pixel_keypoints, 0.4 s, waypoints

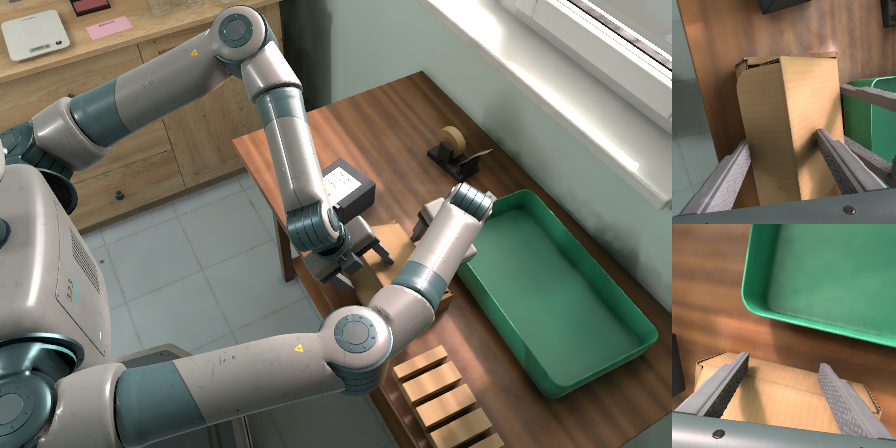R 198 73 1177, -11 39 91, 46 83 -31, 90. L 67 98 1096, 41 36 84, 78 -61 -12, 83. Camera 1035, 0 -60 -80

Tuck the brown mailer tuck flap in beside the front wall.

R605518500575518500601583500 L530528513563544518524583507
